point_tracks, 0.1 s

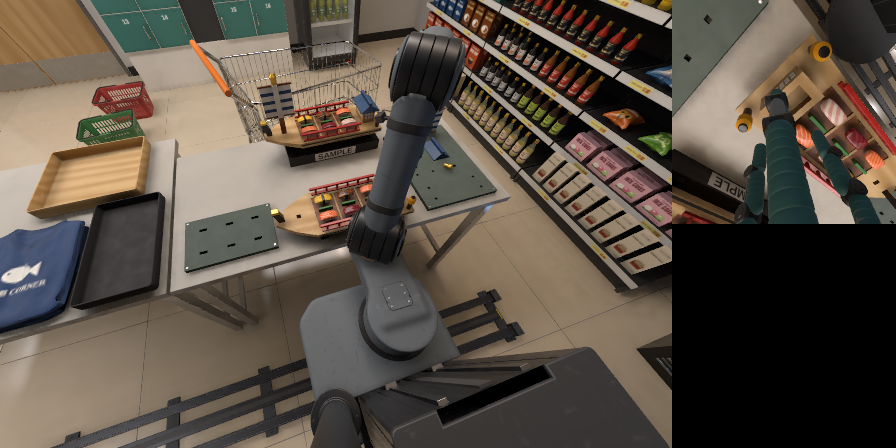R 201 -183 790, -1 53 85, 28 82 -50, 69. Base. Camera 726, 0 -53 -85
0: (405.9, 137.2, 0.688)
1: (390.9, 158.2, 0.813)
2: (401.9, 177.3, 0.767)
base: (0.000, 0.000, 0.000)

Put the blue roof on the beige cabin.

0: (405.9, 137.2, 0.688)
1: (390.8, 158.3, 0.813)
2: (401.9, 177.4, 0.768)
base: (0.000, -0.007, 0.000)
